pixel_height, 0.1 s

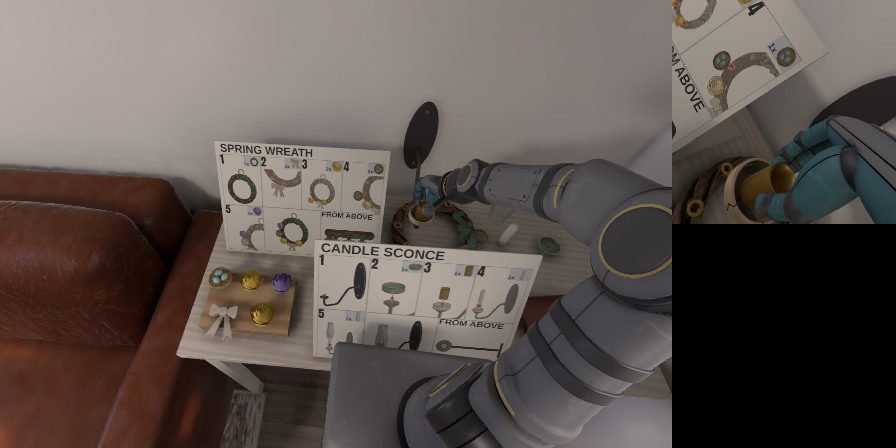R 205 585 464, 0 100 -1, -25 1 97, 23, tips 13 20 105, 18 56 105, 4 55 106. Base. Camera 777, 0 82 58, 100 0 0

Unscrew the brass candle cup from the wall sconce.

R423205193500455501485t500516496i499490497m500494499 B500500500
